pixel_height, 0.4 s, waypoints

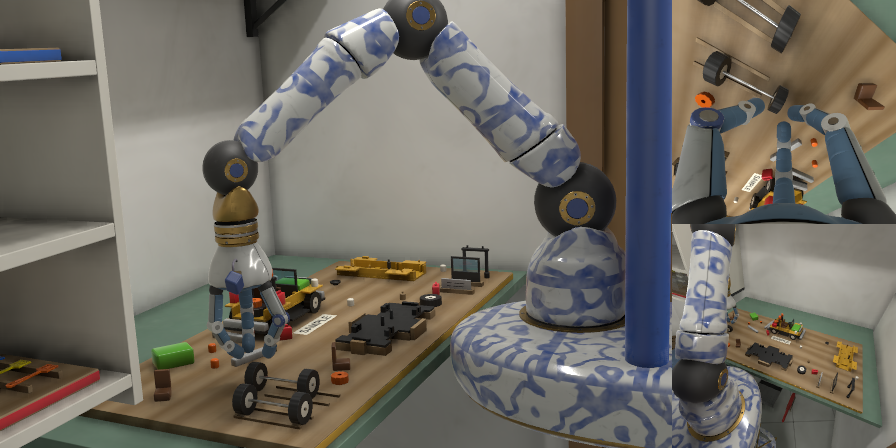R -148 393 1137, 1 100 -1, -88 1 47, 25, tips 0 -33 146, 12 7 146, -12 7 146. Base. Camera 471, -1 20 98, 100 6 0

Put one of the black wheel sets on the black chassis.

R246362053499499502501t500500500i500500500m500500500 B500500500
